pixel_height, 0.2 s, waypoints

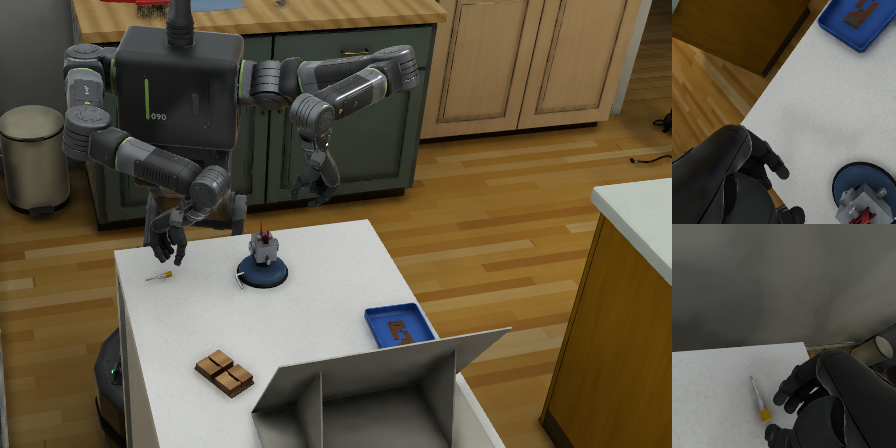R -256 1283 1657, 6 100 -8, -90 9 43, 19, tips 15 30 125, 21 64 125, 4 63 125, -12 64 122, -28 66 110. L 26 1153 1728, -49 87 7, -86 -47 -18, 18, tips 15 -24 124, 15 -70 126, 7 -44 74, -10 -40 66, -21 -39 59. Base. Camera 1339, 5 57 82, 100 -8 0

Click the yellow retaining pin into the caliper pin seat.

R168258051503529501501t500500500i500500500m500500500r500500500 L303199185500500500499t500500500i499500500m500500499r500500500l500500500
